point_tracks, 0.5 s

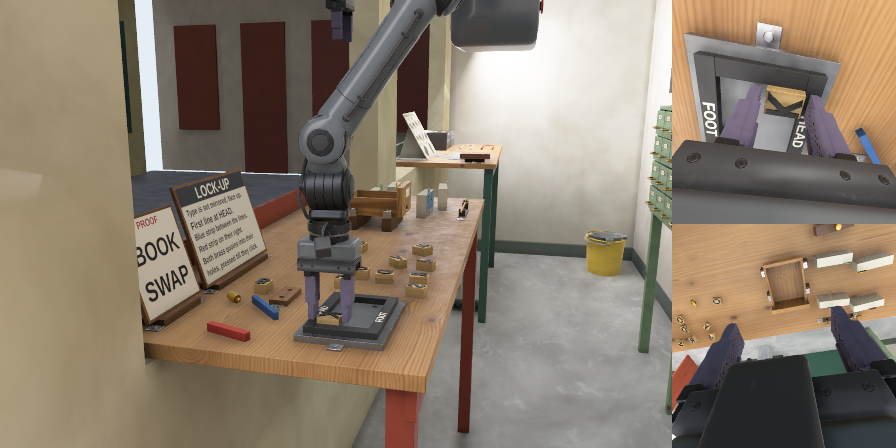R 18 -543 1799, 1 98 21, 29 -20 94, 94. L -10 144 1022, 1 98 21, -96 -5 28, 47. Base. Camera 395, -1 -98 -21
0: (341.2, -8.2, 1.774)
1: (335.7, 33.9, 1.746)
2: (346.7, 37.1, 1.852)
10: (328.4, 239.7, 0.997)
11: (309.9, 308.8, 1.031)
12: (348.7, 312.5, 1.012)
base: (0.000, 0.000, 0.000)

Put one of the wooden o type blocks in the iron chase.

10: (328.7, 217.2, 1.035)
11: (310.1, 284.5, 1.070)
12: (349.1, 287.8, 1.051)
